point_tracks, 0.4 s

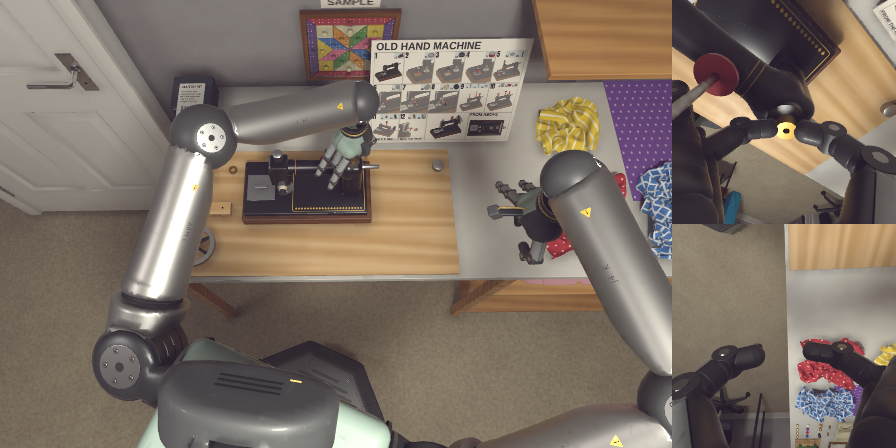R 351 22 862, 1 34 94, -5 -94 34, 30, tips 0 -25 129, 23 102 129, 0 23 131, -23 103 129. L 40 -154 1099, 1 35 94, 80 -56 20, 12, tips 0 18 129, 23 -86 142, 0 -12 130, -23 -82 144. Base. Camera 1199, -1 -34 -94
0: (545.2, 211.3, 0.749)
1: (520.7, 247.0, 0.853)
2: (515.7, 222.1, 0.871)
3: (0.000, -0.025, 0.129)
4: (0.023, 0.102, 0.129)
5: (0.000, 0.023, 0.131)
6: (-0.023, 0.103, 0.129)
10: (352.3, 133.3, 0.986)
11: (356.4, 156.3, 1.102)
12: (346.0, 163.3, 1.095)
13: (0.000, 0.018, 0.129)
14: (0.023, -0.086, 0.142)
15: (0.000, -0.012, 0.130)
16: (-0.023, -0.082, 0.144)
base: (0.000, 0.000, 0.000)

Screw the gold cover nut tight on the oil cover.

0: (544.9, 211.2, 0.749)
1: (520.5, 247.0, 0.853)
2: (515.5, 221.9, 0.871)
4: (0.023, 0.103, 0.129)
10: (352.4, 133.4, 0.986)
11: (354.7, 154.1, 1.104)
12: (348.0, 165.5, 1.093)
13: (0.000, 0.020, 0.129)
14: (0.023, -0.085, 0.143)
15: (0.000, -0.014, 0.131)
16: (-0.023, -0.083, 0.144)
